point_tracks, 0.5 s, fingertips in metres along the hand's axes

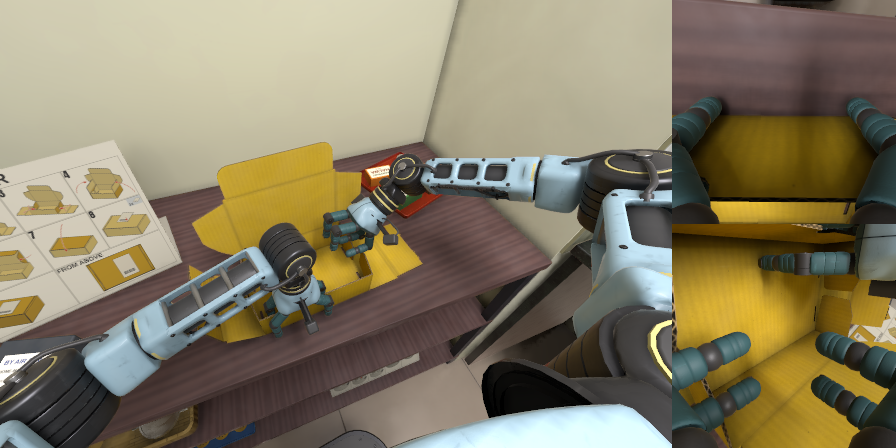R -5 52 615, -69 67 28, -60 -29 -75, 41, tips 19 -29 113, 19 28 112, -19 28 113, -19 -25 111. L -74 187 588, -1 66 75, -91 31 -28, 92, tips 19 54 131, 19 -54 131, -19 -54 132, -19 55 131. Base. Camera 575, 0 -68 -73
0: (372.6, 209.5, 0.581)
1: (340.9, 249.9, 0.638)
2: (324.2, 243.5, 0.593)
3 thumb: (0.019, -0.029, 0.113)
4 index: (0.019, 0.028, 0.112)
5 middle: (-0.019, 0.028, 0.113)
6 ring: (-0.019, -0.025, 0.111)
10: (293.7, 284.0, 0.498)
11: (273.8, 323.5, 0.572)
12: (324.4, 302.1, 0.604)
13 thumb: (0.019, 0.054, 0.131)
14 index: (0.019, -0.054, 0.131)
15 middle: (-0.019, -0.054, 0.132)
16 ring: (-0.019, 0.055, 0.131)
base: (0.000, 0.000, 0.000)

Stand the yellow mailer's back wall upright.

0: (372.5, 211.3, 0.587)
1: (341.0, 251.8, 0.642)
2: (324.7, 245.2, 0.597)
3 thumb: (0.019, -0.028, 0.112)
6 ring: (-0.019, -0.033, 0.114)
10: (293.9, 285.3, 0.511)
11: (273.9, 325.2, 0.583)
12: (324.1, 304.0, 0.615)
13 thumb: (0.019, 0.055, 0.130)
14 index: (0.019, -0.055, 0.132)
15 middle: (-0.019, -0.059, 0.131)
16 ring: (-0.019, 0.051, 0.132)
